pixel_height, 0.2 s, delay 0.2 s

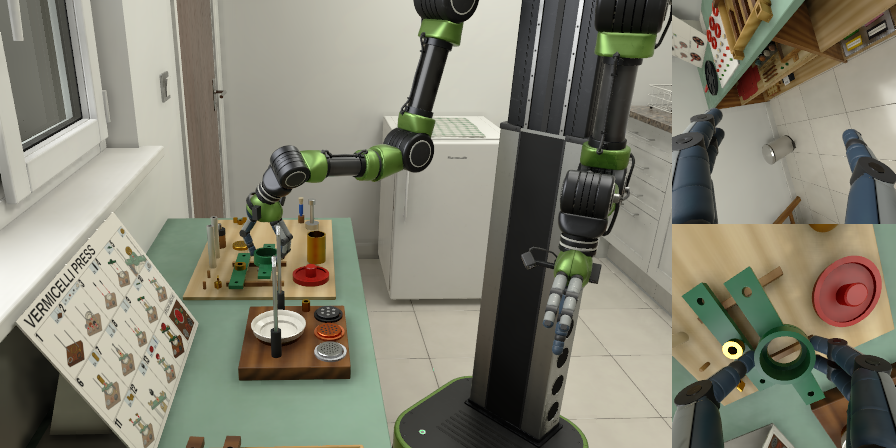R -162 597 1306, 2 100 0, 93 -1 -37, 55, tips 0 -37 145, 12 35 147, -12 36 146. L 365 515 820, -34 70 -63, 33 71 62, 126, tips 0 75 145, 12 -74 147, -12 -74 147. Base. Camera 683, 0 37 93, 100 -1 0

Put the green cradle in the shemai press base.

R249240156500500500485t500517497i500486497m500486497 L557334168m500499500 B500500500
